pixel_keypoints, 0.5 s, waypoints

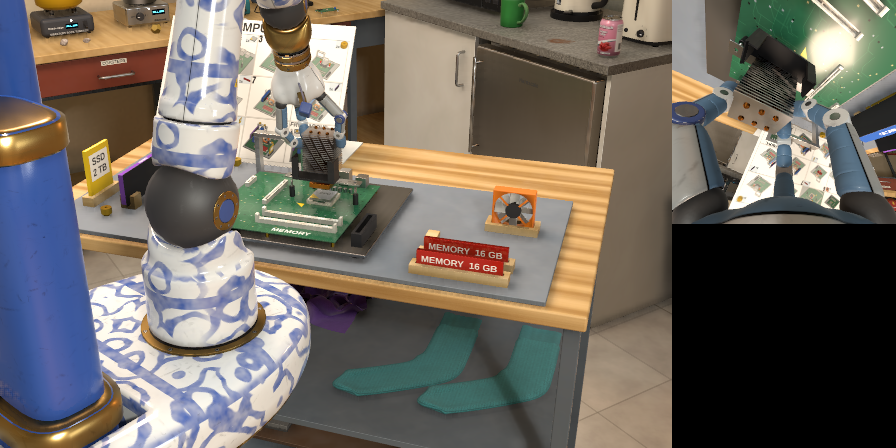R -51 -150 1469, 12 74 67, -94 -13 32, 44, tips 0 -61 147, 13 7 146, -12 7 146. Base. Camera 638, -2 -90 -43

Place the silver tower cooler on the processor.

R459291503483380504457376501t500517500i495489495m505490495 B500500500
